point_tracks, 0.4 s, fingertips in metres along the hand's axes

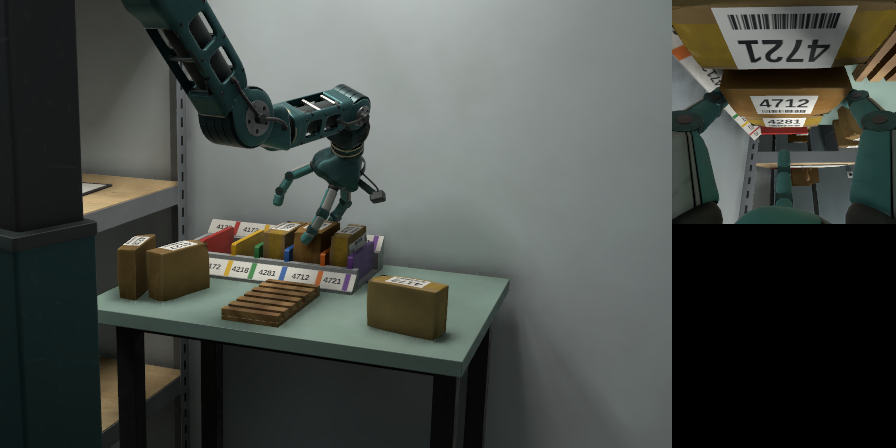R -58 -12 1653, -54 77 35, -67 -14 -73, 120, tips 0 -74 153, 63 37 153, -50 29 155. Base. Camera 455, 2 -98 -22
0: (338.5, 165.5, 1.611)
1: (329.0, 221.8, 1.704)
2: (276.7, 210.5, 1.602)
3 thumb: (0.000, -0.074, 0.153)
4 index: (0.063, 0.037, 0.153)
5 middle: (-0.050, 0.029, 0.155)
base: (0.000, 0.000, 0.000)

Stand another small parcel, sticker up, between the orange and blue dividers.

0: (337.7, 173.7, 1.613)
1: (326.0, 228.7, 1.701)
2: (279.2, 219.6, 1.610)
3 thumb: (0.000, -0.064, 0.154)
4 index: (0.049, 0.028, 0.155)
5 middle: (-0.050, 0.029, 0.156)
